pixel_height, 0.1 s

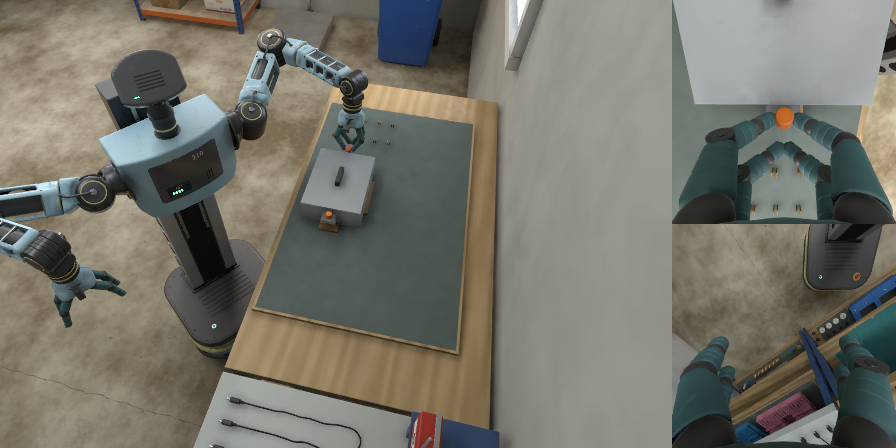R -583 991 515, 0 100 0, 78 0 63, 112, tips 19 -66 131, 19 66 131, -19 66 131, -19 -66 131. L 54 1042 1130, -2 99 -11, -97 1 24, 14, tips 18 15 131, 19 -15 131, -19 -6 130, -19 6 130. Base. Camera 1135, 1 80 61, 100 -1 0

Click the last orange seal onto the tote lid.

R091301144500500500500 L349142093480500505486t500495498i500509497m500507497r500493497 B500500500
